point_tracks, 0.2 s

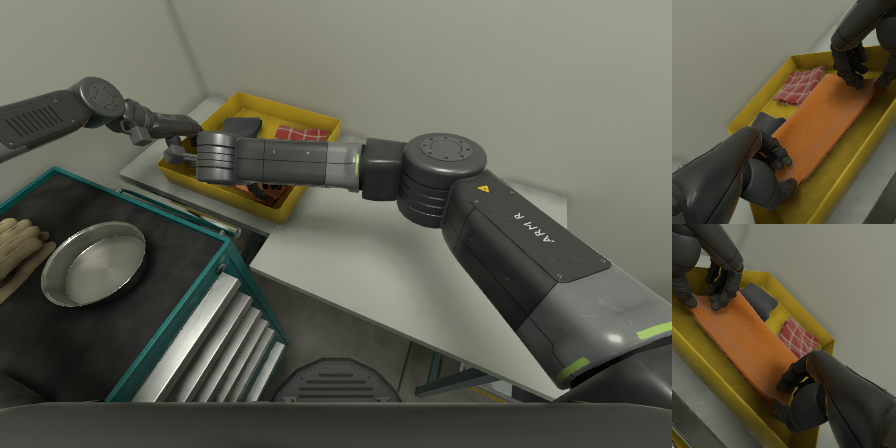R -159 -77 639, 1 54 84, 20 -83 53, 18, tips 15 30 124, 20 61 126, 3 66 126, -13 63 122, -28 66 110. L -332 -156 689, 1 55 84, -68 62 -39, 19, tips 16 -30 124, 21 -63 126, 4 -65 126, -13 -63 122, -29 -65 110. Base. Head 0 55. Camera 533, 0 -56 -83
0: (250.3, 147.7, 0.538)
1: (261.2, 195.2, 0.629)
2: (266.8, 182.2, 0.649)
3: (0.015, 0.030, 0.124)
4: (0.020, 0.061, 0.126)
5: (0.003, 0.066, 0.126)
6: (-0.013, 0.063, 0.122)
7: (-0.028, 0.066, 0.110)
10: (173.0, 115.3, 0.588)
11: (190.2, 162.5, 0.681)
12: (204.3, 154.0, 0.697)
13: (0.016, -0.030, 0.124)
14: (0.021, -0.063, 0.126)
15: (0.004, -0.065, 0.126)
16: (-0.013, -0.063, 0.122)
17: (-0.029, -0.065, 0.110)
base: (0.000, 0.000, 0.000)
head: (0.001, 0.960)

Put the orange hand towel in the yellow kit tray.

0: (250.1, 147.1, 0.538)
1: (259.3, 198.1, 0.623)
2: (266.9, 181.5, 0.651)
3: (0.015, 0.024, 0.124)
4: (0.021, 0.069, 0.125)
5: (0.004, 0.070, 0.125)
6: (-0.012, 0.069, 0.122)
7: (-0.027, 0.070, 0.109)
10: (173.4, 115.0, 0.588)
11: (186.6, 164.0, 0.677)
12: (205.1, 153.6, 0.698)
13: (0.015, -0.025, 0.124)
14: (0.021, -0.069, 0.125)
15: (0.004, -0.069, 0.126)
16: (-0.013, -0.069, 0.122)
17: (-0.028, -0.070, 0.109)
